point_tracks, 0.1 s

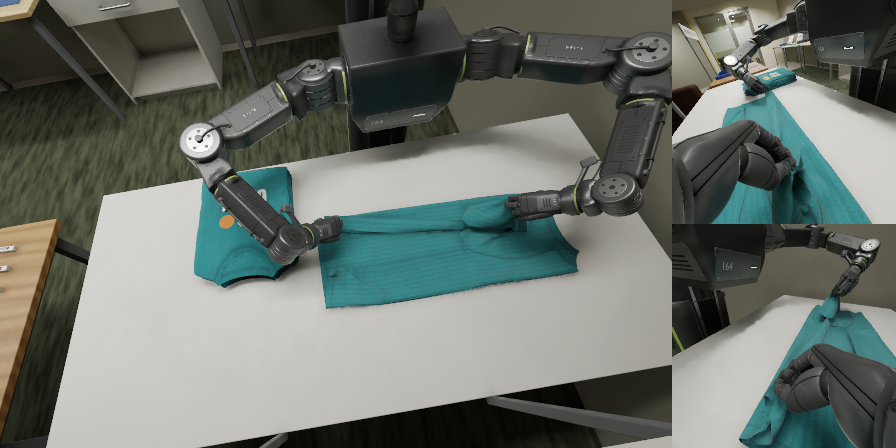R -21 -10 852, -2 -16 99, 99 -17 -1, 0, tips 15 42 101, 18 51 107, 5 47 106, -10 41 103, -23 42 91. L 451 -55 770, 0 1 100, 99 -12 0, 0, tips 10 -43 100, 19 -45 105, 6 -48 106, -11 -41 103, -23 -42 92. Base. Camera 815, -8 -44 -89
0: (327.5, 226.9, 0.733)
1: (324.1, 220.1, 0.852)
2: (331.2, 218.9, 0.852)
3: (0.015, 0.042, 0.101)
4: (0.018, 0.051, 0.107)
5: (0.005, 0.047, 0.106)
6: (-0.010, 0.041, 0.103)
7: (-0.023, 0.042, 0.091)
10: (546.3, 196.6, 0.650)
11: (517.5, 200.6, 0.770)
12: (509.6, 201.6, 0.770)
13: (0.010, -0.043, 0.100)
14: (0.019, -0.045, 0.105)
15: (0.006, -0.048, 0.106)
16: (-0.011, -0.041, 0.103)
17: (-0.023, -0.042, 0.092)
base: (0.000, 0.000, 0.000)

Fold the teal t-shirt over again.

0: (328.5, 233.2, 0.738)
1: (324.6, 223.8, 0.855)
2: (331.6, 222.6, 0.855)
3: (0.019, 0.069, 0.082)
4: (0.016, 0.025, 0.094)
5: (0.004, 0.035, 0.099)
10: (544.7, 210.1, 0.661)
11: (516.5, 210.3, 0.781)
12: (508.7, 211.1, 0.781)
13: (0.018, -0.068, 0.082)
14: (0.016, -0.025, 0.094)
15: (0.004, -0.034, 0.099)
16: (-0.010, -0.041, 0.103)
